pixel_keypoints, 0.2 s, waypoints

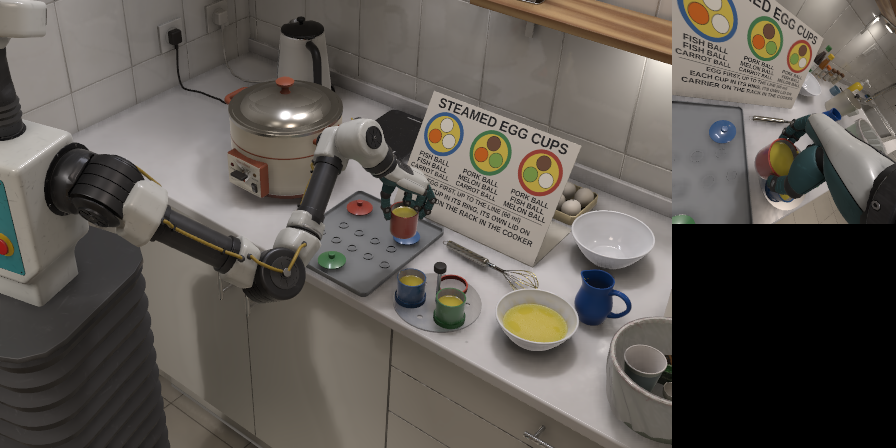R 142 -24 1856, -2 81 59, 98 -12 19, 51, tips 15 12 124, 24 78 125, 6 79 125, -10 42 56, -22 42 51. Base. Camera 1236, 0 -81 -59

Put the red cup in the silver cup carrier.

R592405503575481504601476502t501525496i499488498m500487496r500500500l500500500 B500500500
